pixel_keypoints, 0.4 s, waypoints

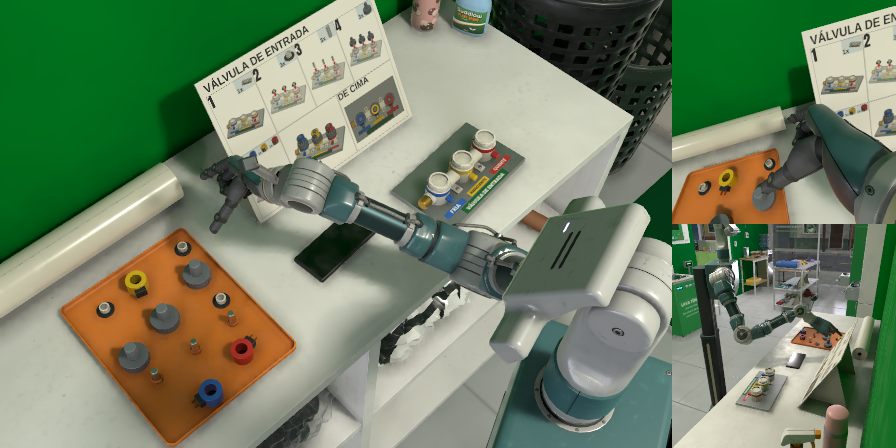R -219 -42 1359, -72 54 44, -24 -79 57, 71, tips 15 -12 123, 15 105 124, 6 43 74, -10 40 66, -21 39 60. Base. Camera 2127, 1 -58 -81

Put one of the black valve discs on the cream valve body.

R422412508378491514373448503t500519501i500480501m500500500r500500500l500500500 B500500500
